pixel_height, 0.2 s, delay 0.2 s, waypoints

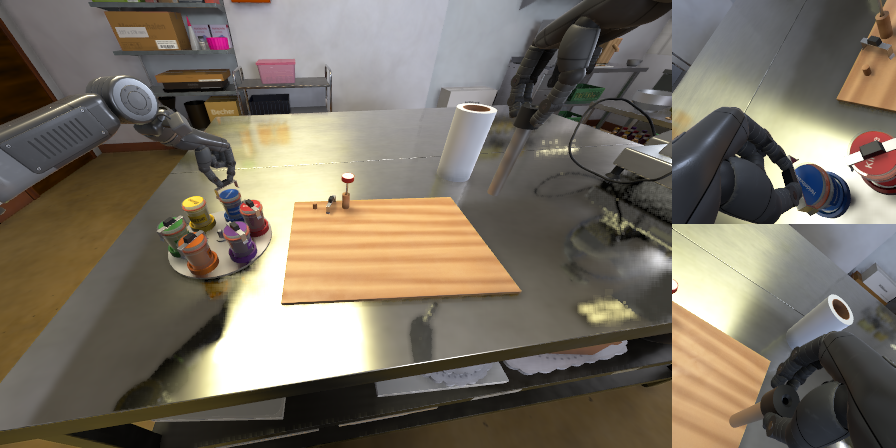R 274 95 356, 0 100 0, 0 0 100, 23, tips 16 27 124, 23 65 125, 6 66 125, -10 43 56, -22 42 51. L -270 287 500, 2 100 2, -52 3 -86, 5, tips 15 -33 124, 15 -62 125, 7 -45 63, -10 -42 56, -22 -42 51. Base. Head 0 30. Camera 414, 0 65 76, 100 0 0

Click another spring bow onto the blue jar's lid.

R530110319500500500485t500520494i499494498m500487495r500500500l501500500 L226188101500500500495t501487496i502514496m500500500r500500500l501501501 B500500500 E500499
